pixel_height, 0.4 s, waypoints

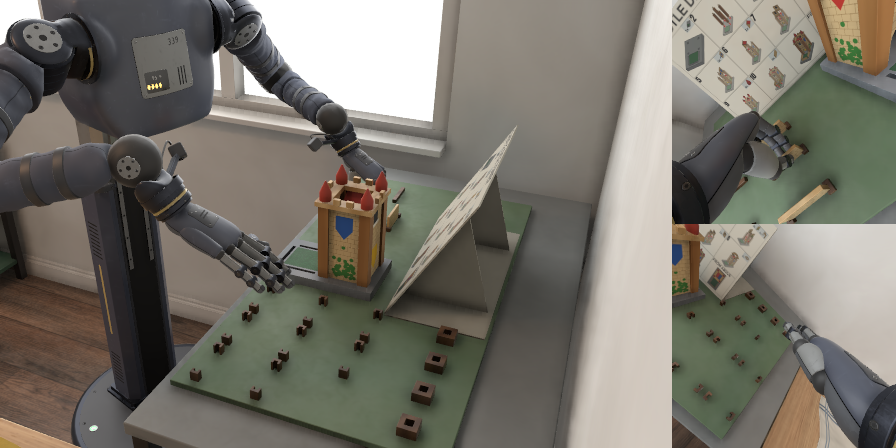R -162 569 851, 1 100 0, 99 -1 -17, 29, tips 56 104 74, 27 143 97, 4 154 102, -17 145 98, -40 123 86. L 80 735 1423, 0 100 -1, -85 0 52, 1, tips 15 -39 124, 21 -56 125, 4 -54 125, -12 -51 122, -27 -52 109. Base. Camera 784, 1 48 88, 100 -2 0

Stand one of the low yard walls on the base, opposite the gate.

R221281215500500500501t500500500m500500500r500500500l500499501 L364198073500500500499t501486495i500509497m500503499r500502499l500500500
